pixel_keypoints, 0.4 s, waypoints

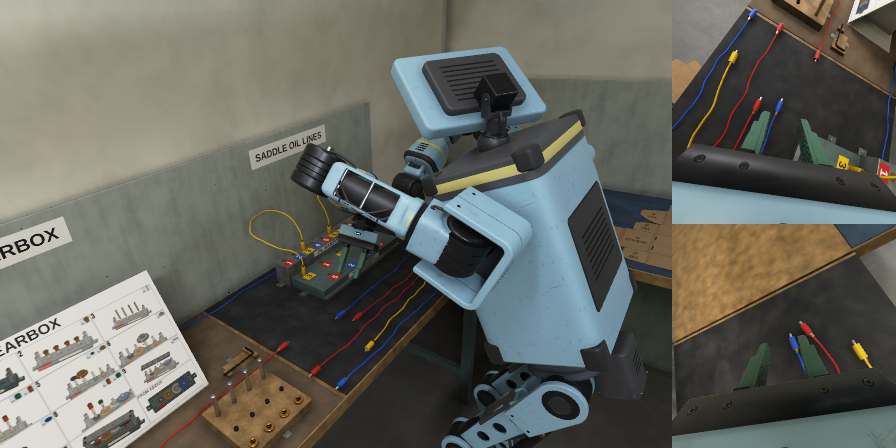R 315 -24 1510, 46 45 77, 66 40 -63, 39. L 35 131 1196, -30 95 -8, -89 -25 39, 39. Base. Camera 760, -8 -90 -44

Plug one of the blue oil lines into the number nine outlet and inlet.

R578489513583498515599505517 L524550510496603495513613486 B500500500
